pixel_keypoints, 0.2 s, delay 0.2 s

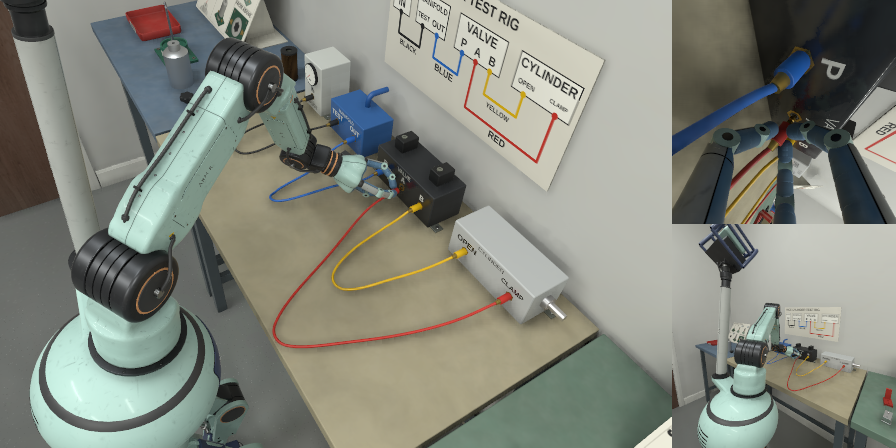R 134 -85 1284, 88 35 31, 44 -40 -81, 13, tips 0 -16 146, 11 6 144, -13 9 146. Base. Camera 924, 2 -68 -73

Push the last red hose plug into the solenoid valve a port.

R512418501551449496555444505t500503499i500500500m503495498 B500500500
